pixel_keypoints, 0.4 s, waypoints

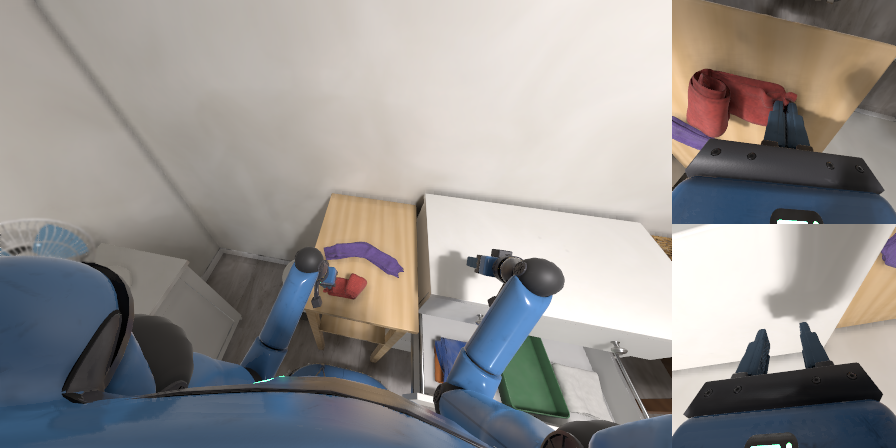R 430 117 669, 12 5 99, -98 -16 13, 44. L -30 208 779, 18 50 85, -97 -7 24, 7. Base. Head 11 52. Camera 1054, 0 -62 -78

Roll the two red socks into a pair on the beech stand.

R667566501 L482572504489588501493588504 B500500500
